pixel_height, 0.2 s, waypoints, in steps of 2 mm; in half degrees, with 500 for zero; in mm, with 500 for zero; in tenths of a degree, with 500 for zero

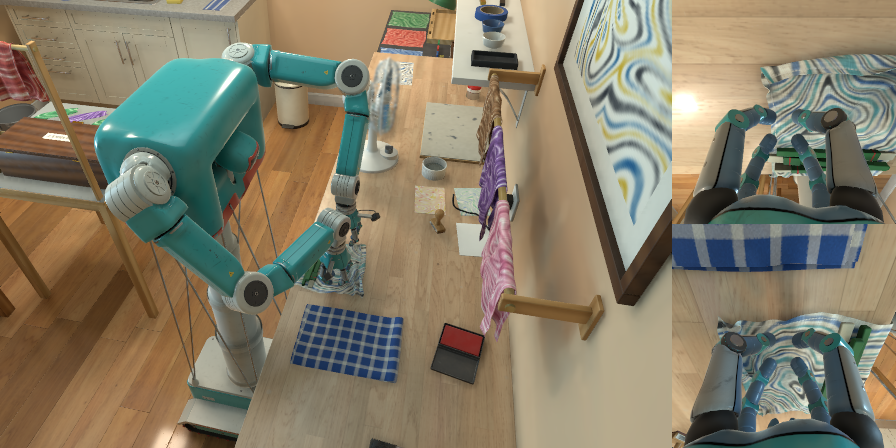R -5 1059 894, 3 100 0, -54 2 84, 27, tips 0 -21 123, 20 0 122, 0 20 122, -21 0 122. L 29 1057 1048, 3 100 -1, 55 -2 -84, 27, tips 0 20 122, 20 0 122, 0 -21 122, -21 0 122. Base. Camera 2011, 0 69 73, 100 1 0

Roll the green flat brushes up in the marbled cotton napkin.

R341280469500500500502t500499501i502500501m500502501r499500501 L351243469500500501502t500502501i502500501m500499501r499500501 B500500500
